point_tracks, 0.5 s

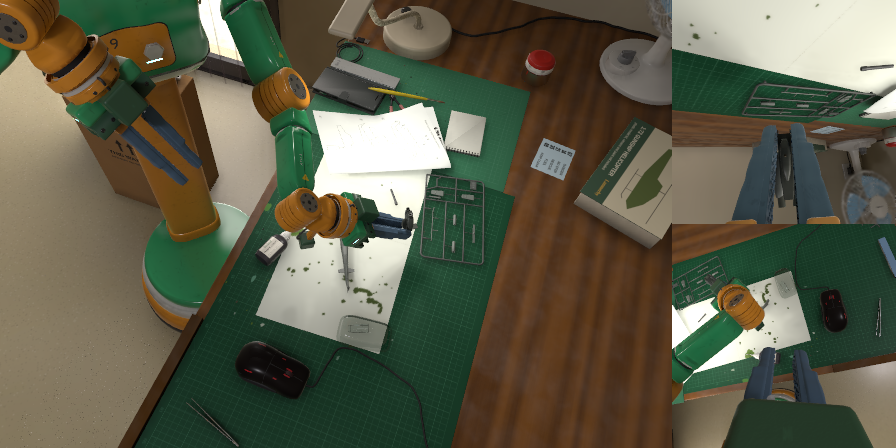R -183 -69 662, 47 55 69, -59 77 -22, 16. L 113 8 955, 74 12 66, -29 -83 47, 12. Camera 898, 2 -52 -85
0: (108.4, 94.6, 0.580)
1: (192.9, 154.7, 0.666)
2: (173.5, 177.0, 0.658)
10: (350.4, 218.9, 0.875)
11: (397.2, 220.0, 0.962)
12: (403.4, 235.3, 0.947)

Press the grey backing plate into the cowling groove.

0: (108.3, 94.7, 0.580)
1: (192.9, 154.7, 0.666)
2: (173.5, 177.0, 0.658)
10: (332.3, 213.0, 0.897)
11: (363.3, 208.1, 1.004)
12: (373.5, 219.1, 0.993)
